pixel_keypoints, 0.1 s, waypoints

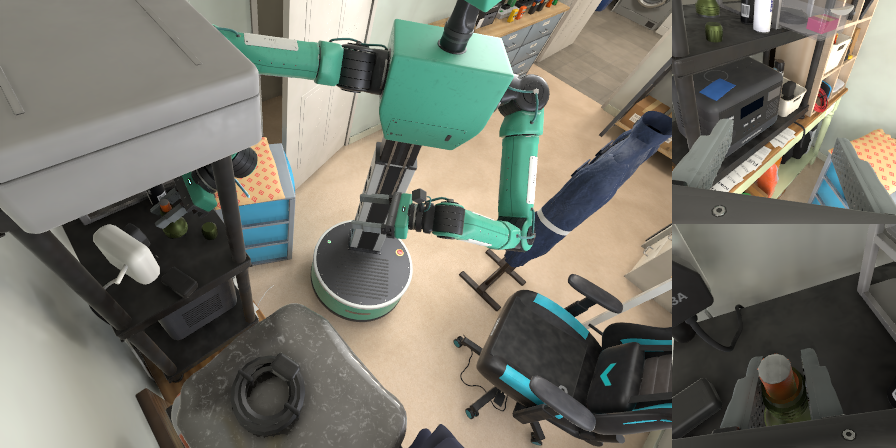R -375 -17 764, -80 59 12, -48 -75 45, 28. L 62 -32 890, -95 -12 28, 27 -75 60, 80. Camera 2021, 13 -57 -81

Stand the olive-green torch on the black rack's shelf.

R366447522326499531323489514 L572486499528458500519501499
